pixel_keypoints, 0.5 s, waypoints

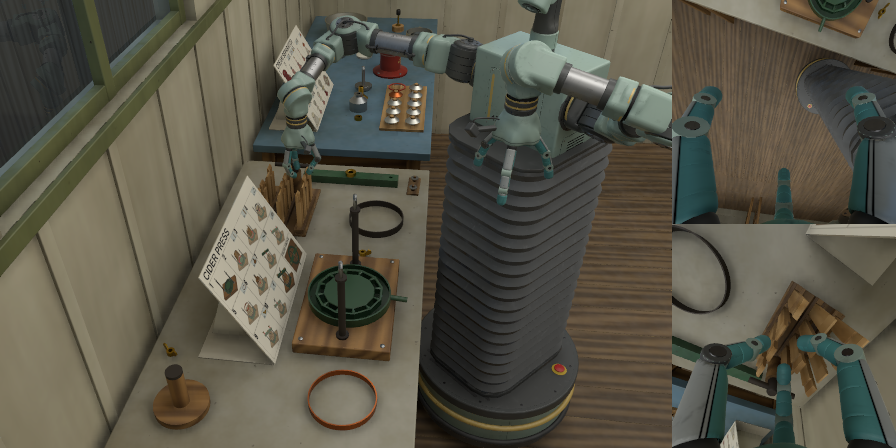R -106 -160 1916, 3 80 60, -99 -7 14, 36, tips 0 -26 147, 22 13 146, -22 13 146. L 349 -95 1313, 3 80 60, -62 -46 64, 142, tips 0 82 147, 71 -41 147, -71 -41 147. Base. Camera 1926, -2 -80 -60

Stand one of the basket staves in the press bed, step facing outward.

R462379511474433510453431511t500499500i500500500m500500500 L679349500 B500500500
